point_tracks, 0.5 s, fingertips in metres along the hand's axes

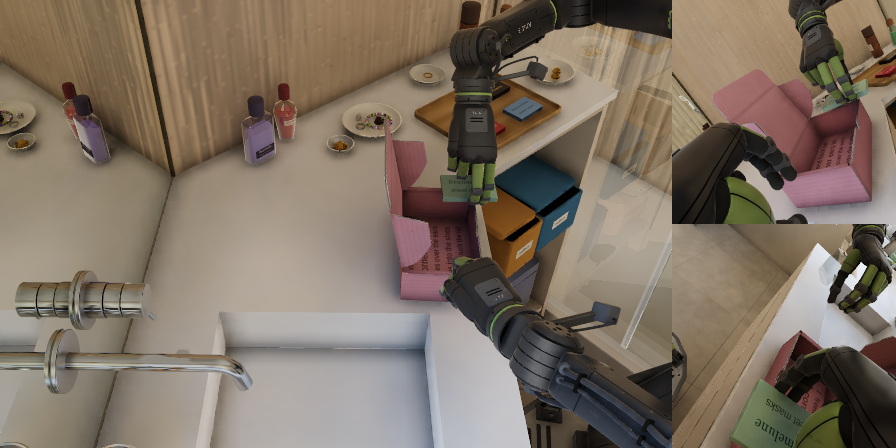R 235 -67 1191, 0 73 69, -3 68 -73, 55, tips 15 11 125, 24 81 125, 6 81 125, -10 42 56, -22 41 51. L 192 103 995, -8 28 96, 36 90 -23, 29, tips 15 -25 124, 23 -69 125, 6 -69 125, -10 -40 66, -22 -39 60. Base. Camera 1715, 0 -73 -68
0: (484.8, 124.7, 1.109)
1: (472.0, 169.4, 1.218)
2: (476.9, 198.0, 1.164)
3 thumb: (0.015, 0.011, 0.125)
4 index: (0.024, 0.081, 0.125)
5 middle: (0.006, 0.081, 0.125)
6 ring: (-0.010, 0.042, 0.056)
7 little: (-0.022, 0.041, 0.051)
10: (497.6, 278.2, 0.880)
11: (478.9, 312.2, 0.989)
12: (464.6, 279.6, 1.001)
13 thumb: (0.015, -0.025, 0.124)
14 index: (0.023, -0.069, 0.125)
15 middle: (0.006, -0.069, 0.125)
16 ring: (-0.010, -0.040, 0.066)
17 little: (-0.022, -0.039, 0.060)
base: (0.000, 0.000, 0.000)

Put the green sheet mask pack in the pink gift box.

0: (464.8, 161.8, 1.058)
1: (455.7, 208.2, 1.161)
2: (455.8, 233.5, 1.118)
3 thumb: (0.016, 0.025, 0.123)
4 index: (0.023, 0.074, 0.125)
5 middle: (0.006, 0.075, 0.125)
6 ring: (-0.011, 0.042, 0.056)
7 little: (-0.021, 0.040, 0.052)
10: (497.4, 278.6, 0.880)
11: (478.7, 312.5, 0.989)
12: (464.4, 279.9, 1.001)
16 ring: (-0.011, -0.040, 0.066)
17 little: (-0.022, -0.039, 0.059)
